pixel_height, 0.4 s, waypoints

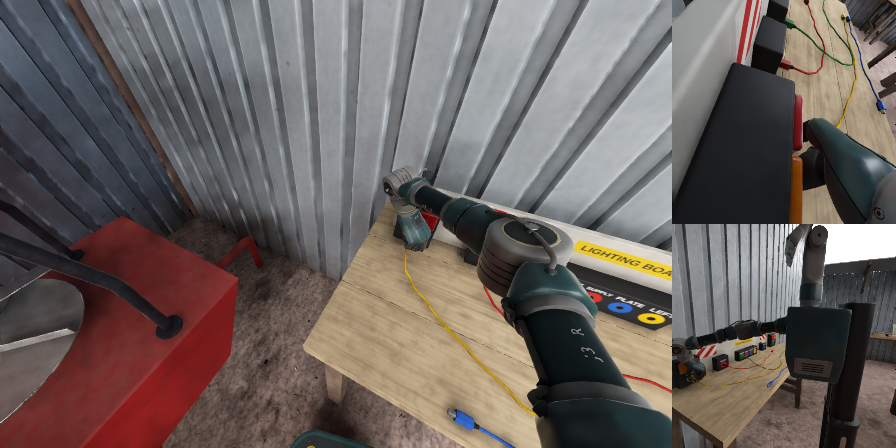R 230 574 495, -6 95 29, 64 26 -72, 18, tips 15 34 125, 24 66 126, 6 66 125, -10 40 66, -21 39 60. Base. Camera 622, 0 71 70, 100 0 0

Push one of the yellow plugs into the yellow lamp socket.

R408238048500500500482t503526489i497484495m499486495r500500495l500500497 B500500500
